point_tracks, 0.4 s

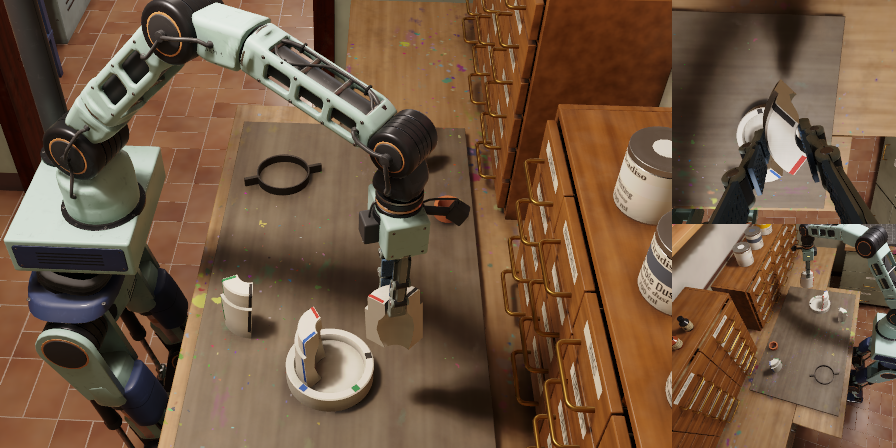R 83 102 1217, 0 72 69, 24 67 -70, 33. Base. Camera 1204, 0 -72 -70
0: (395.6, 234.5, 1.134)
1: (386.4, 279.4, 1.236)
2: (396.8, 305.8, 1.199)
base: (0.000, 0.000, 0.000)

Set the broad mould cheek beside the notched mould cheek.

0: (346.7, 201.0, 1.172)
1: (347.2, 254.3, 1.263)
2: (344.3, 263.6, 1.249)
